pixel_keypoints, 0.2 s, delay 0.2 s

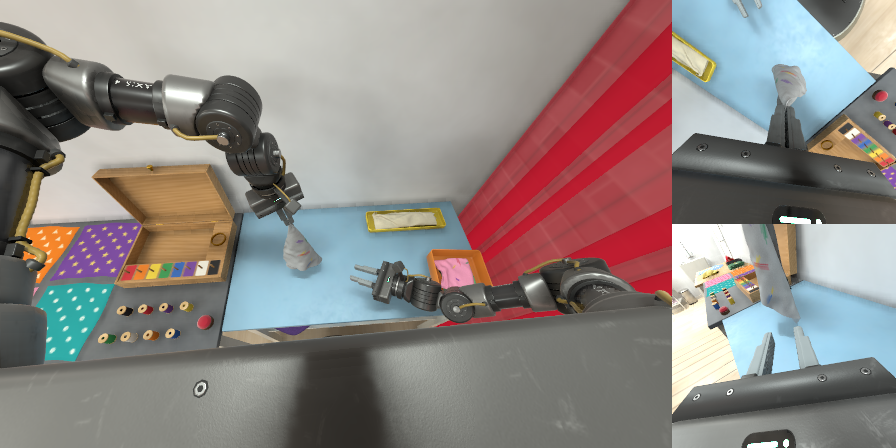R 64 156 711, -88 -18 44, 41 -77 50, 28. L -123 -12 573, 10 53 84, -88 45 -18, 2. Base. Head -5 57. Camera 839, 0 -54 -84

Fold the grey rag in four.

L435445499448493501454490498 B500500500 E501500
